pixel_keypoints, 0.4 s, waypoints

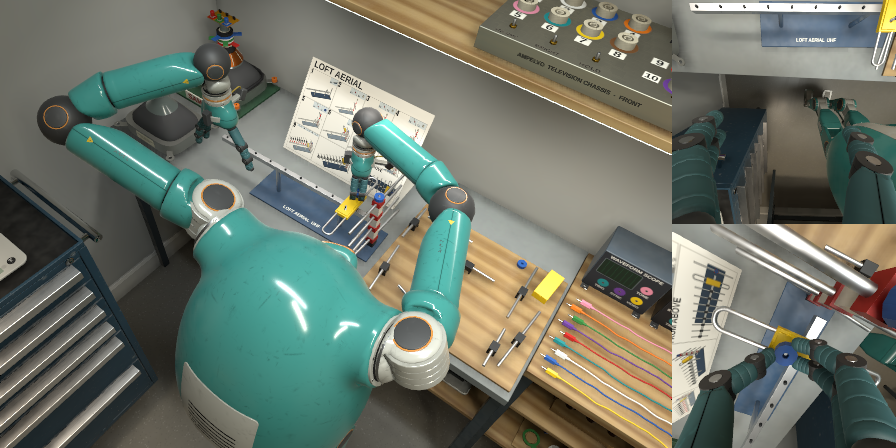R 58 -89 1392, -7 62 78, -11 77 -62, 15, tips 0 -17 145, 12 16 146, -12 15 146. L -256 -171 1201, -6 62 78, 80 50 -33, 126, tips 0 75 145, 12 -74 147, -12 -74 147. Base. Camera 1186, 6 -62 -78

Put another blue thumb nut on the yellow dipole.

R526402501523447497519453505t500514494i500489496m500489496 L383326500 B500500500
